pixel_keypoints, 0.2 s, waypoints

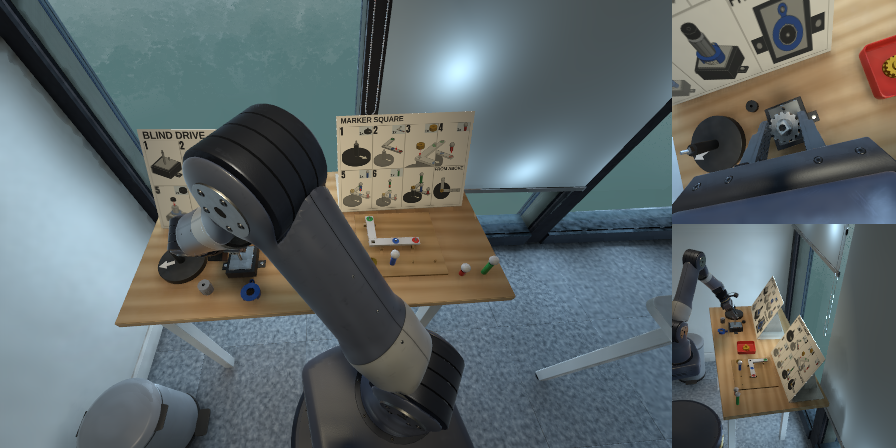R -267 54 732, 0 15 99, 100 2 0, 41. Head -14 52. Camera 719, 0 -61 -79

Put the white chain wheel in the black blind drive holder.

R380525506388530505408531505
